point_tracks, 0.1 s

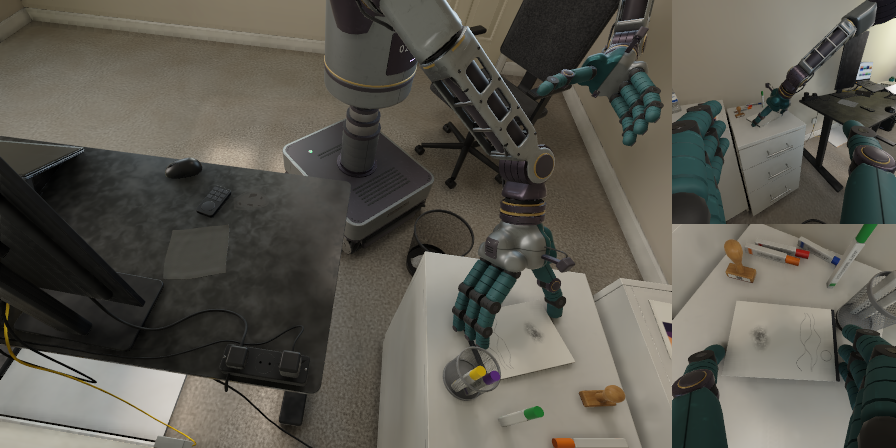R 402 215 779, 6 96 27, -96 14 -26, 201, tips 0 -120 231, 37 110 235, 0 110 235, -37 115 233. L 646 -297 867, -62 66 -43, -79 -52 33, 202, tips 0 120 232, 37 -117 234, 0 -117 234, -37 -117 234. Camera 1494, 4 -59 -81
0: (516.2, 268.7, 0.746)
1: (550.8, 307.9, 0.807)
2: (470.3, 328.1, 0.750)
3: (0.000, -0.120, 0.231)
4: (0.037, 0.110, 0.235)
5: (0.000, 0.110, 0.235)
6: (-0.037, 0.115, 0.233)
10: (604.0, 82.3, 0.919)
11: (547.2, 88.2, 0.904)
12: (637.9, 124.3, 0.831)
13: (0.000, 0.120, 0.232)
14: (0.037, -0.117, 0.234)
15: (0.000, -0.117, 0.234)
16: (-0.037, -0.117, 0.234)

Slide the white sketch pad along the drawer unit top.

0: (515.7, 269.3, 0.749)
1: (548.5, 308.9, 0.810)
2: (471.1, 327.9, 0.753)
3: (0.000, -0.115, 0.232)
4: (0.037, 0.108, 0.234)
5: (0.000, 0.107, 0.235)
6: (-0.037, 0.122, 0.232)
10: (604.1, 82.4, 0.919)
11: (547.3, 88.3, 0.904)
12: (637.9, 124.3, 0.831)
